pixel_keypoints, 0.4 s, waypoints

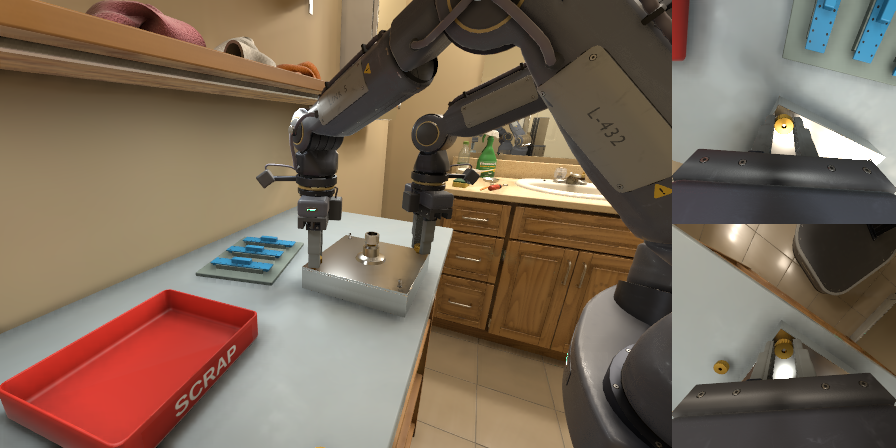R 176 44 648, -3 95 32, 24 31 -92, 24. L -38 61 576, -3 95 32, 6 -31 95, 24. Base. Camera 301, 3 -95 -31

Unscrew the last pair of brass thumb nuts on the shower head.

R590446501575529478592532523 L480453499472543480485551519 B500500500
